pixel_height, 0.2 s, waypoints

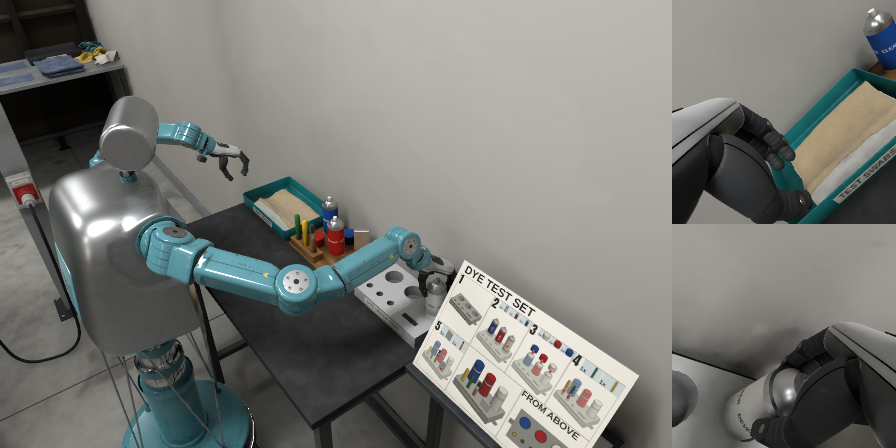R 227 933 1004, 1 100 0, 98 -1 20, 44, tips 17 17 124, 21 77 125, 4 77 126. L -376 847 1525, 12 99 7, -85 14 -52, 33, tips 15 -23 124, 21 -71 125, 4 -71 125. Base. Camera 1038, -2 57 82, 100 4 0

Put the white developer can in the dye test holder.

R435290105500500500485t502527494i499483497m501490497 L236174191500500500501t500500500i500500500m500500500 B500500500
